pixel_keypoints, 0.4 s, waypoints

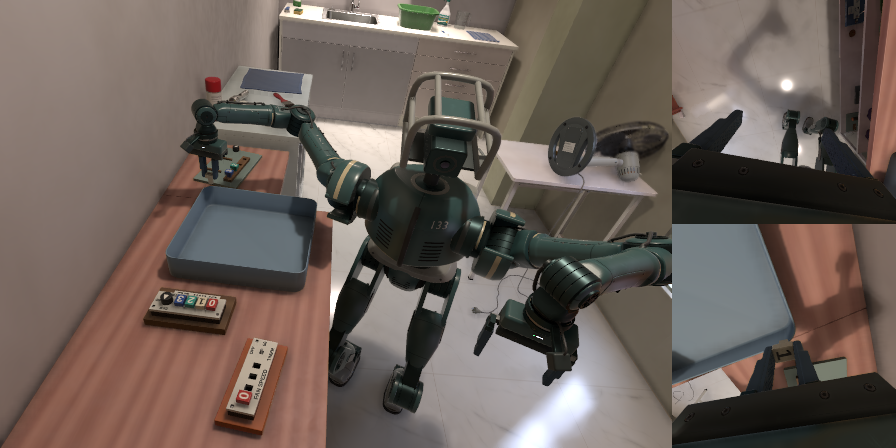R -406 -162 1248, -12 77 62, -97 -22 9, 26. L 316 247 692, -12 78 62, -90 -35 27, 110. Base. Camera 1630, 12 -78 -62

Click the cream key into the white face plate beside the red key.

R356408401367463407354460406 L704642500 B500500500
